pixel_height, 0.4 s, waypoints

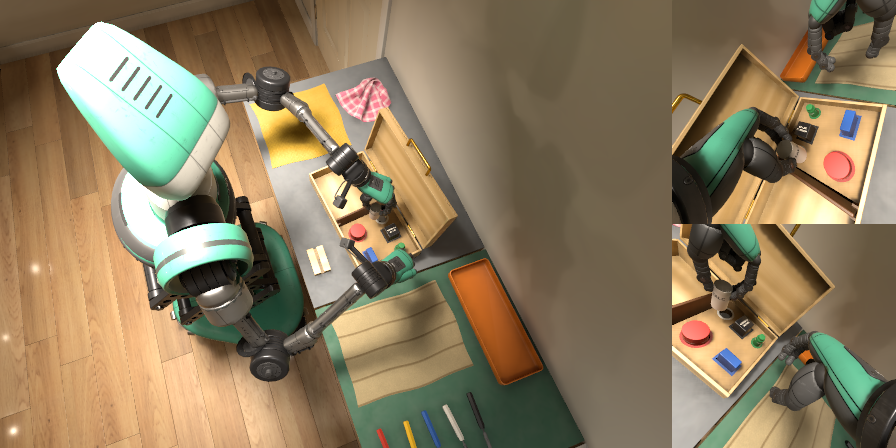R 149 1090 313, 0 100 1, 79 -1 61, 44, tips 14 18 124, 24 77 125, 7 77 125, -10 40 66, -21 39 60. L 117 1099 494, 0 100 -1, -97 0 24, 23, tips 15 -26 124, 24 -64 125, 6 -63 125, -10 -43 56, -22 -42 51. Base. Camera 1230, 0 93 38, 100 0 0

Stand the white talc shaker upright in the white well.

R387278148500506500501t500500500i500500500m500500500r500500500l500500499 L384209090500481500485t501485496i499508497m500507498r500500500l500500500 B500500500
